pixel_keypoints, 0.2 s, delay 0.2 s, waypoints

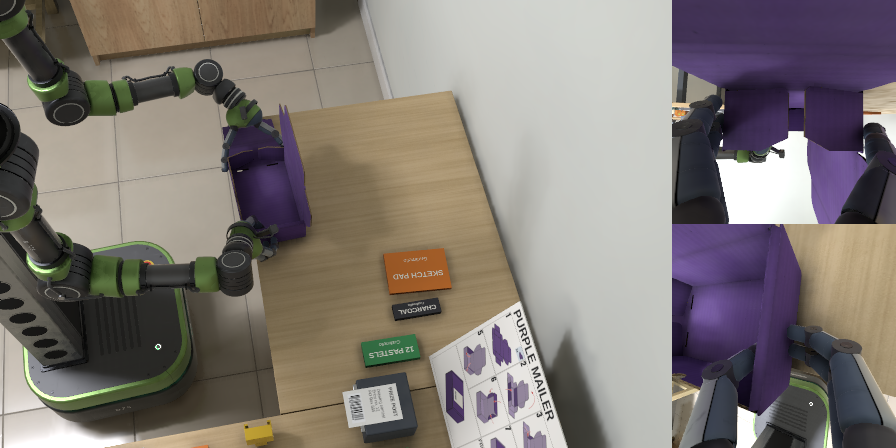R -164 33 1819, 34 -3 94, 40 91 -12, 10, tips 0 -16 145, 12 11 145, -12 11 144. L -208 -159 1918, 19 98 4, 98 -20 9, 126, tips 0 94 133, 12 -74 146, -12 -70 147. Base. Camera 2434, 2 -48 -88

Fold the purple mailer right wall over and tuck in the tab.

R406516501429513501432525500t500516493i500494498m500494499 L407334500445396500388412501t500498501i500501500m500499500 B500499500
